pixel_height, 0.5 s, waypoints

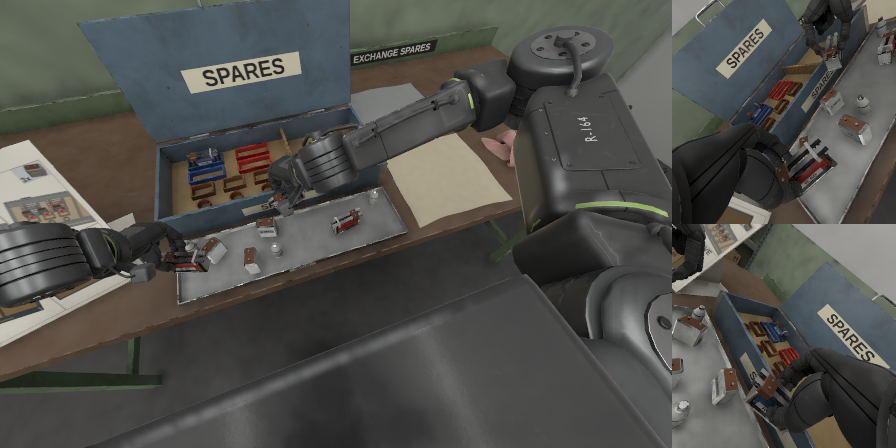R -104 418 333, -9 99 9, -70 -13 70, 21, tips 13 21 104, 19 54 105, 5 54 105, -8 35 47, -18 35 43. L -296 425 191, 1 100 -5, 3 -5 -100, 21, tips 13 -22 104, 20 -55 105, 5 -55 105, -8 -34 48, -18 -34 44. Base. Head -20 58. Camera 545, 0 85 53, 100 0 0

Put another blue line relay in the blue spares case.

R268168142501525500485t503522493i499488496m499492497r500500500l501499501 L158253137506538500485t501480493i499509497m500511496r500500500l500500500 B500500500
